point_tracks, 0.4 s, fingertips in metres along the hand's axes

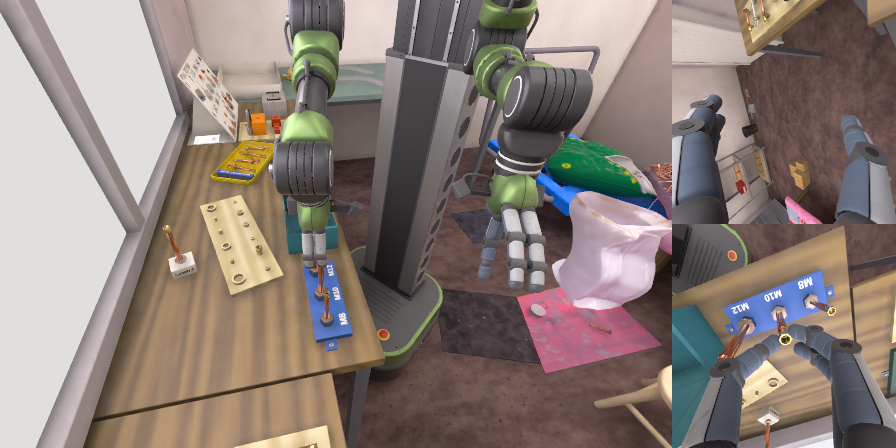R -36 62 624, 3 81 59, -3 59 -81, 10, tips 0 -11 146, 12 13 146, -12 18 146. L 236 71 448, -14 99 -7, 12 8 99, 126, tips 0 75 145, 12 -74 147, -12 -74 147. Base. Camera 601, 1 -76 -65
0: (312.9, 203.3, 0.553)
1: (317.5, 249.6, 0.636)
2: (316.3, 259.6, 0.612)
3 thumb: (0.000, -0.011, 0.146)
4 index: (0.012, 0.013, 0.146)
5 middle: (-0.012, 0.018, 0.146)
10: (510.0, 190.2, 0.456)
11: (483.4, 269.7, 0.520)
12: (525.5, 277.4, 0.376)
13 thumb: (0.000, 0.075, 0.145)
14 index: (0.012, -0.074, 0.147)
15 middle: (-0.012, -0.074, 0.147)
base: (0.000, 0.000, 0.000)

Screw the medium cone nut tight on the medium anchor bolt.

0: (321.9, 202.3, 0.555)
1: (324.3, 251.4, 0.631)
2: (314.9, 253.5, 0.625)
3 thumb: (0.000, -0.008, 0.145)
4 index: (0.012, 0.008, 0.144)
10: (509.9, 190.2, 0.456)
11: (483.4, 269.6, 0.521)
12: (525.4, 277.3, 0.376)
